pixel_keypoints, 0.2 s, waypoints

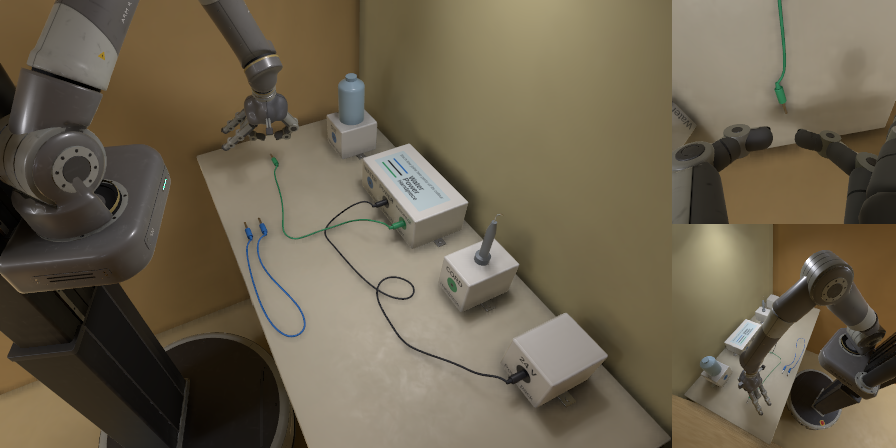R -190 -249 1238, -5 45 89, -99 9 -11, 24, tips 0 -25 158, 30 125 157, 0 22 160, -30 125 157. Base. Camera 816, -3 -69 -72

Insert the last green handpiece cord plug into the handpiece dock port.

R434345523442385521430387519t500499500i500499500m500500500r500500500 B500500500
